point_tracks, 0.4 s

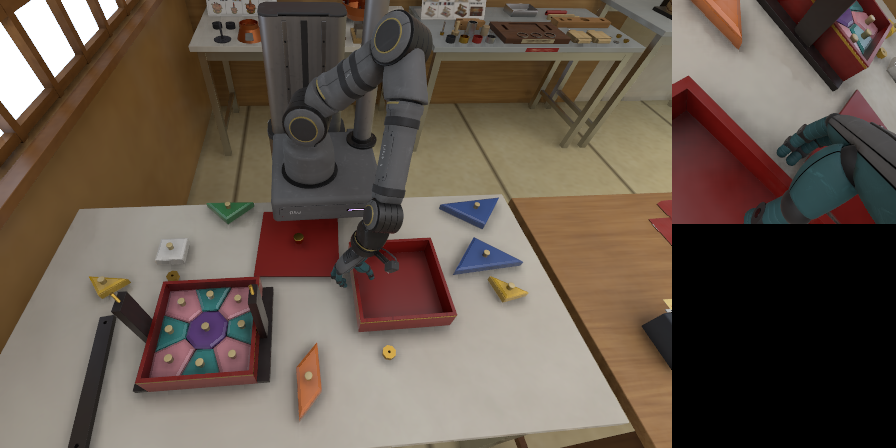R 49 133 800, 30 59 75, -95 26 18, 54, tips 13 5 106, 18 71 106, 4 72 105. Base. Camera 754, 4 -64 -77
0: (341.0, 252.4, 0.710)
1: (370.6, 274.9, 0.794)
2: (340.8, 282.1, 0.807)
3: (0.013, 0.005, 0.106)
4: (0.018, 0.071, 0.106)
5: (0.004, 0.072, 0.105)
base: (0.000, 0.000, 0.000)

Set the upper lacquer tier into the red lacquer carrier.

0: (340.0, 259.7, 0.734)
1: (365.0, 281.7, 0.819)
2: (343.7, 286.8, 0.829)
3: (0.013, 0.012, 0.105)
4: (0.018, 0.061, 0.106)
5: (0.004, 0.062, 0.105)
